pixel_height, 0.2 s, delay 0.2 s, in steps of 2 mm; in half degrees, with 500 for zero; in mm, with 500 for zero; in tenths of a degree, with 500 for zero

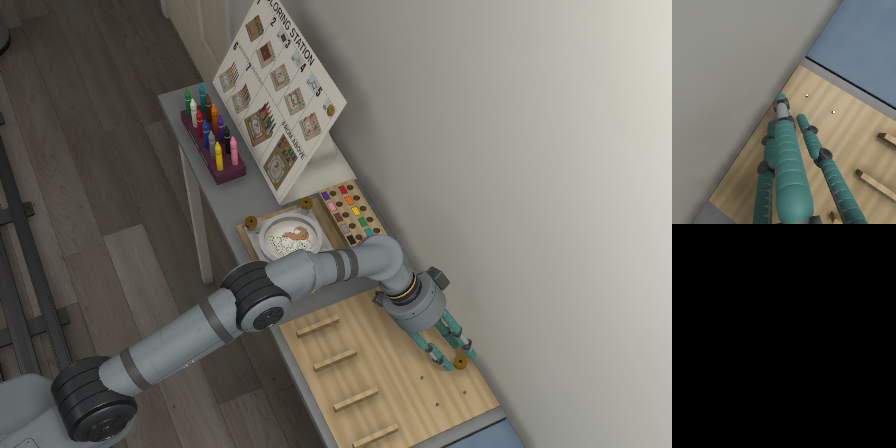R 283 1389 719, 56 81 -18, 11 -29 -95, 42. Base. Camera 2295, 3 81 59, 100 -4 0

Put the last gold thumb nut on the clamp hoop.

R461356445
